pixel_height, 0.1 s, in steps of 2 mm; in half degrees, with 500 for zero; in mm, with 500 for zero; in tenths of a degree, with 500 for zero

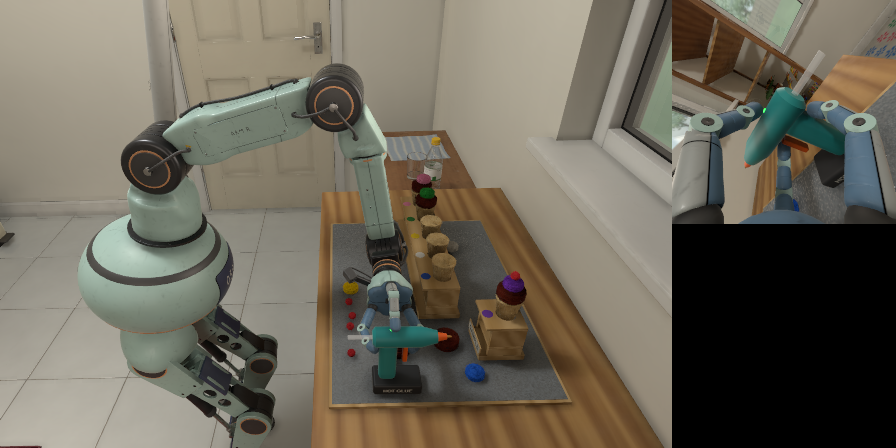R 85 610 544, -2 5 -100, -1 100 5, 58, tips 0 -36 147, 33 19 147, -32 19 147. Base. Camera 1487, -2 56 83, 100 3 0

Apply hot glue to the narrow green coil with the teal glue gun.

R393338439500500500482t500506498i493496498m507496498 B500500500
